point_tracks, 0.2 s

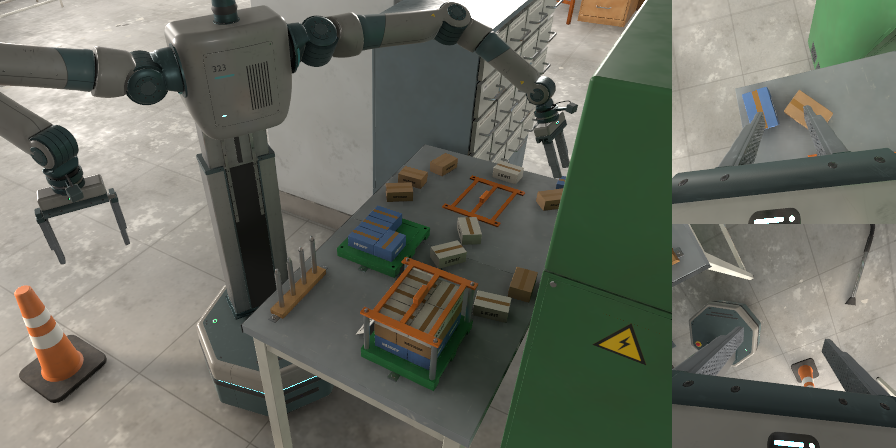R -545 53 1264, 5 79 61, -90 30 -32, 128. L 707 -173 1758, 37 87 33, -62 49 -61, 63. Base. Camera 1070, -4 -79 -61
0: (75.6, 203.3, 1.190)
1: (126.5, 236.6, 1.287)
2: (58.3, 256.9, 1.240)
10: (551.2, 132.7, 1.719)
11: (555.5, 173.8, 1.733)
12: (565.4, 162.3, 1.784)
base: (0.000, 0.000, 0.000)

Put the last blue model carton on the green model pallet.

0: (75.8, 203.2, 1.190)
1: (126.8, 236.6, 1.287)
2: (58.6, 256.9, 1.240)
10: (562.3, 136.6, 1.740)
11: (569.4, 176.5, 1.757)
12: (574.8, 163.8, 1.813)
